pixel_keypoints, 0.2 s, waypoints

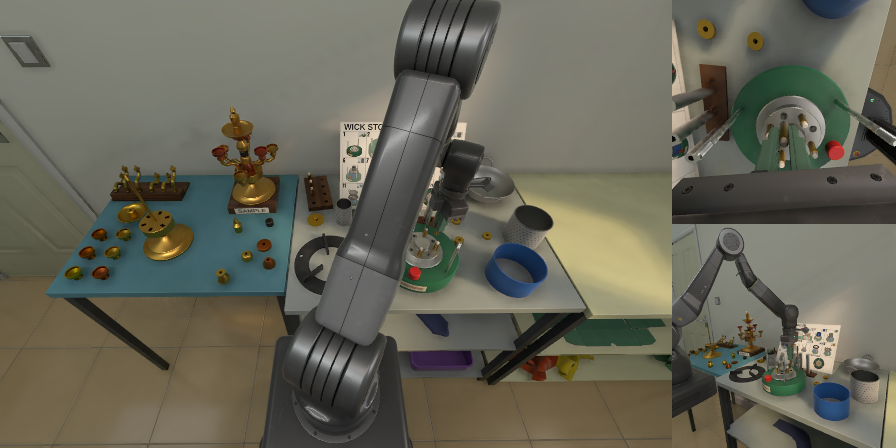R 291 3 857, 0 67 74, 16 73 -66, 10. Base. Head 0 48. Camera 1575, 0 -67 -74

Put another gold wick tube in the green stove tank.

R613456508600498504603507510 B500500500
